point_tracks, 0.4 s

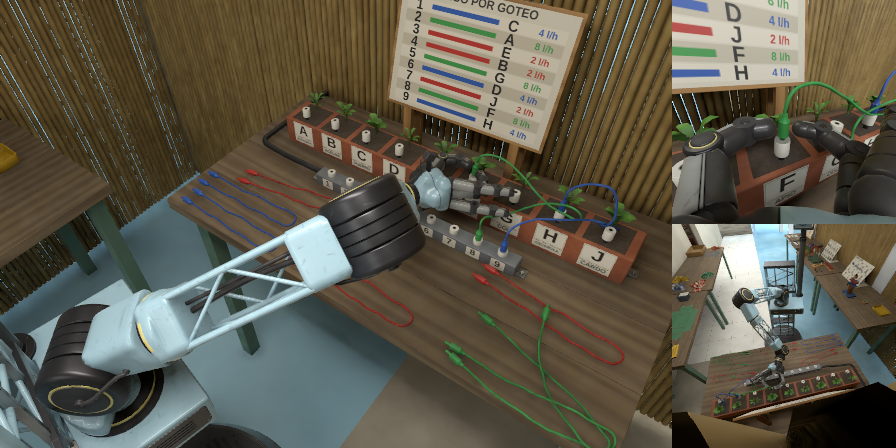R 334 -131 1224, 90 -35 27, 44 63 -64, 19, tips 0 -22 158, 30 125 156, 0 20 160, -30 127 154. Base. Camera 953, -6 -69 -72
0: (432.7, 184.5, 1.192)
1: (470.5, 163.3, 1.237)
2: (480.5, 172.4, 1.212)
3: (0.000, -0.022, 0.158)
4: (0.030, 0.125, 0.156)
5: (0.000, 0.020, 0.160)
6: (-0.030, 0.127, 0.154)
base: (0.000, 0.000, 0.000)

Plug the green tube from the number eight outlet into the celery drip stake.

0: (435.1, 181.4, 1.187)
1: (472.3, 162.6, 1.237)
2: (482.1, 171.3, 1.213)
3: (0.000, -0.021, 0.158)
5: (0.000, 0.019, 0.160)
